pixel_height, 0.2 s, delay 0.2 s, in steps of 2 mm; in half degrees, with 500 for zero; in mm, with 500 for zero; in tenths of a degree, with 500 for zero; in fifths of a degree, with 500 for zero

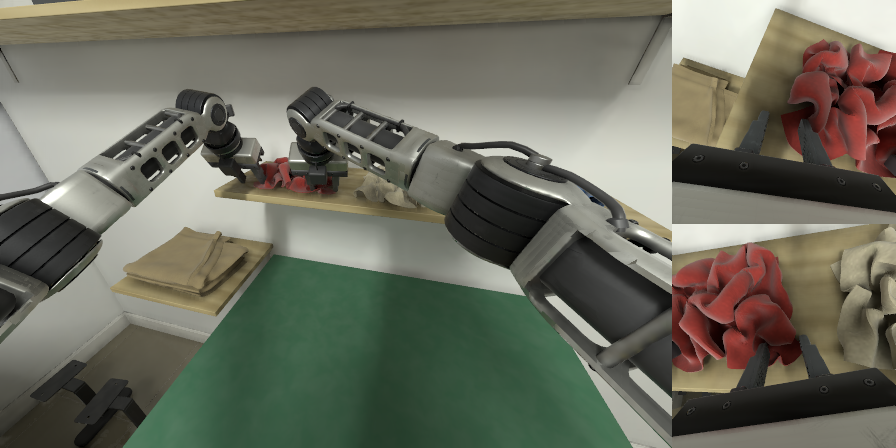R -28 210 541, 4 79 62, 100 0 -7, 42. L -208 210 590, 9 79 61, 99 0 -15, 42. Base. Head 0 30. Camera 1378, 0 50 87, 100 0 0

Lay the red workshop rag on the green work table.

R323185583500500500500 L251178583 B500500500
